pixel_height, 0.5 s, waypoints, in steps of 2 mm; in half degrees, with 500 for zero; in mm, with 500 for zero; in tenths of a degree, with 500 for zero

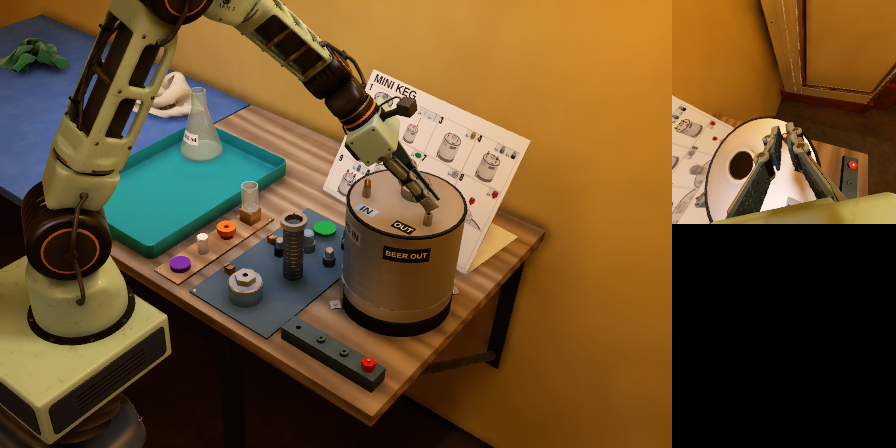R 189 741 1081, 65 75 -9, -14 0 -99, 10. Base. Camera 1813, 3 60 80, 100 -5 0

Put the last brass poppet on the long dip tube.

R427201531500500500490 B500500500
